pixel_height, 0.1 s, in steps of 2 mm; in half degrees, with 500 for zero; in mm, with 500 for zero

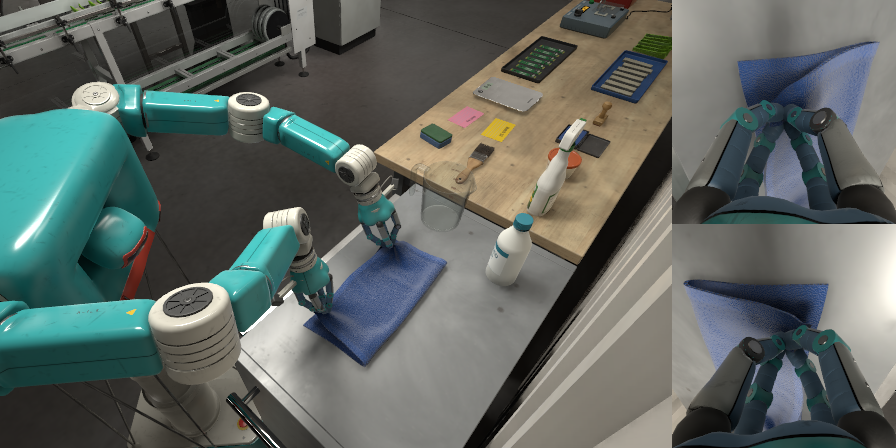R -52 756 461, 26 94 -21, -6 24 97, 1, tips 0 -3 124, 6 0 120, 0 12 123, -5 0 127. L 100 759 642, 36 91 -23, 93 -33 13, 3, tips 0 7 124, 8 0 124, 0 -9 123, -8 0 125. Camera 1773, -2 73 68, 100 3 0

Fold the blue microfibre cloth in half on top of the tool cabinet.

R319309497500500500499t500525480i474500478m500466473r540500464 L383243497502501511497t500474480i465500470m500535472r536500467
